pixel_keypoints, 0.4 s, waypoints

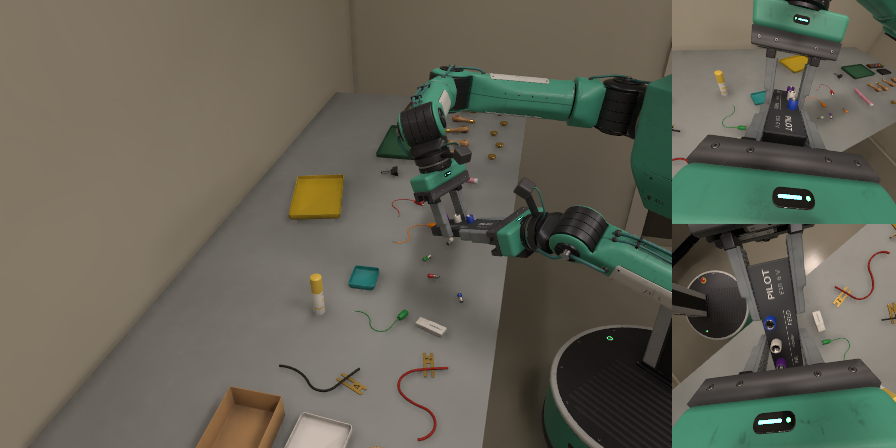R 233 3 1117, 35 91 23, -74 42 -53, 43. L 263 9 1081, -60 -4 80, 74 -42 53, 43. Camera 832, -7 -83 -55

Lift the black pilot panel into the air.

R598416499629489502605513497 L691510500646497498628514503
